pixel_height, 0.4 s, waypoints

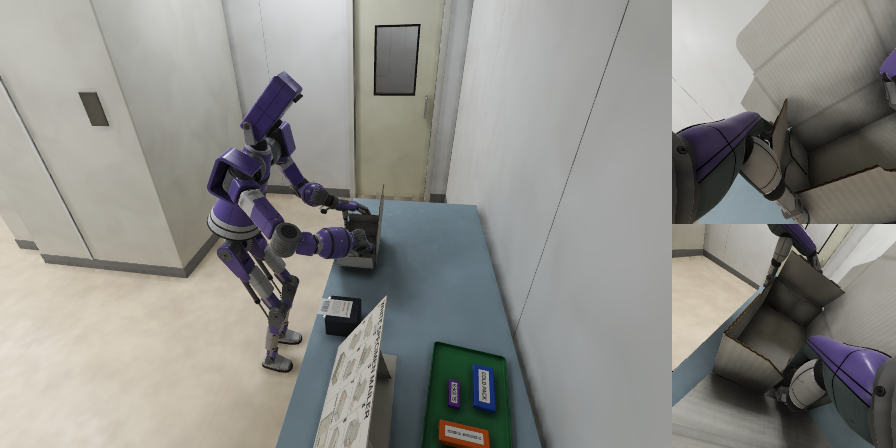R 77 979 1207, 0 100 1, 35 -1 94, 0, tips 16 41 123, 20 52 124, 5 54 124, -12 54 121. L 68 912 1435, 39 92 1, -92 39 -3, 96, tips 15 13 123, 21 -105 124, 4 -106 125, -12 -107 121. Base. Camera 995, -2 54 84, 100 4 0

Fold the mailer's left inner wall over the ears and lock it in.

R362265001499500500500t504528486i499486493m499494497r500497499 L357223082500533501493t502498501i501508502m500500500r500500501 B500500500
